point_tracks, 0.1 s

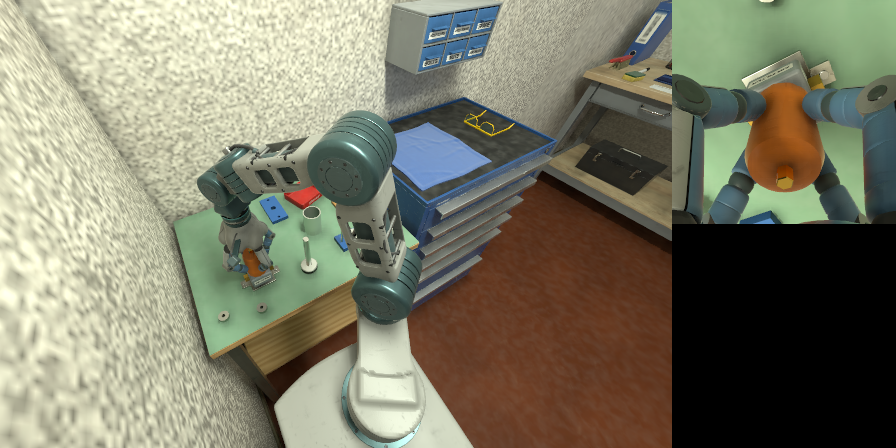R -215 94 715, 0 67 74, -76 -48 43, 44, tips 0 -31 156, 32 0 156, 0 32 156, -32 0 157. Base. Camera 1533, 0 -67 -74
0: (241.5, 228.9, 0.626)
1: (261.0, 265.4, 0.701)
2: (245.5, 252.2, 0.729)
3: (0.000, -0.031, 0.156)
4: (0.032, 0.000, 0.156)
5: (0.000, 0.032, 0.156)
6: (-0.032, 0.000, 0.157)
base: (0.000, 0.000, 0.000)

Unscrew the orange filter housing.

0: (240.9, 228.0, 0.625)
1: (261.3, 259.9, 0.711)
2: (244.0, 256.0, 0.719)
3: (0.000, -0.011, 0.146)
4: (-0.002, 0.000, 0.138)
5: (0.000, -0.001, 0.139)
6: (0.002, 0.000, 0.138)
